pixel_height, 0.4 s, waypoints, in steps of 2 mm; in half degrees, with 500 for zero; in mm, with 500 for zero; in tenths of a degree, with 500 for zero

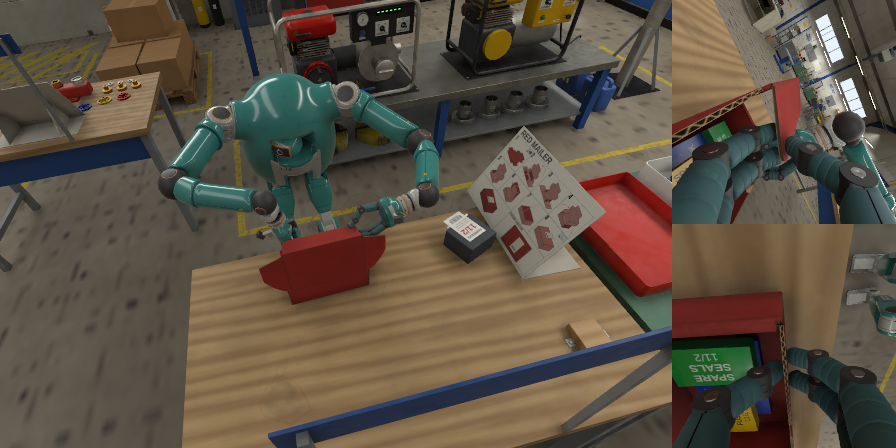R -207 943 766, 23 97 5, -23 1 97, 0, tips 0 -7 145, 12 10 147, -12 10 147. L -12 792 712, -93 16 -33, -29 -86 41, 1, tips 0 9 145, 12 -11 148, -12 -7 146. Base. Camera 1812, -6 73 68, 100 8 0

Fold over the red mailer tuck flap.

R295248434500500500528t500483500i500514500m500514500 L353222523565500521529t500518500i500486500m500484501 B500500500
